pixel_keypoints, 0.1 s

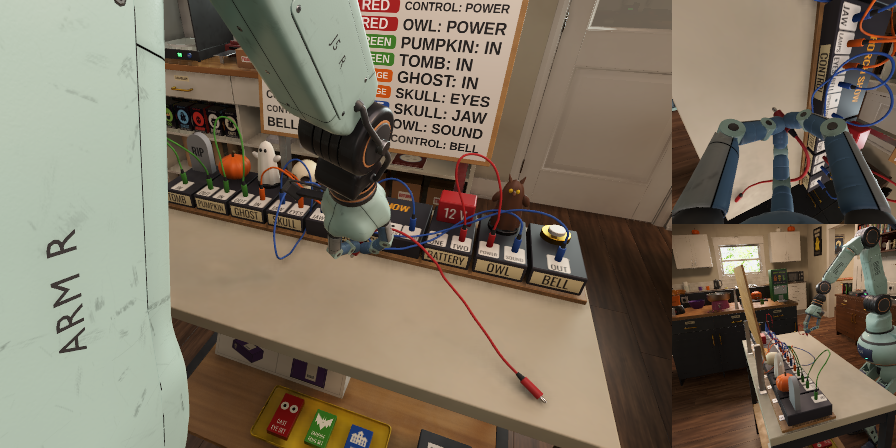R 36 31 606, 10 50 86, 74 -61 27, 2, tips 0 -7 142, 10 2 143, -10 1 143. Base. Camera 491, 0 -83 -56

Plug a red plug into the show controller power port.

R522460531529516535535504531t500507496i483494489m519495489 B500500500
